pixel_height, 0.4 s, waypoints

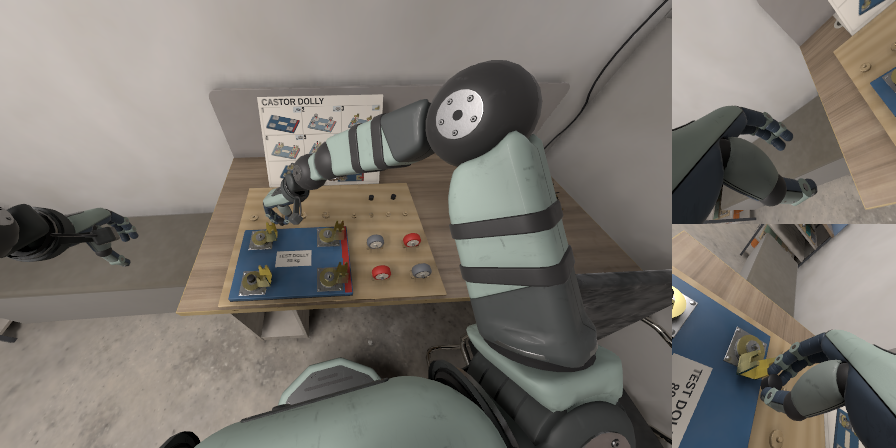R -145 465 374, 0 100 0, -94 0 33, 11, tips 13 27 104, 20 50 105, 6 50 105, -8 35 47. L -374 342 212, 0 100 0, 39 0 -92, 45, tips 12 -10 105, 19 -68 105, 5 -68 106, -8 -34 55. Base. Camera 593, 0 79 61, 100 0 0

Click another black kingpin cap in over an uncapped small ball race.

R256223107499469500489t501510497i499494498m500496498r500500500 L125246250500500500501t500501500i500500500m500499500r500500500 B500500500
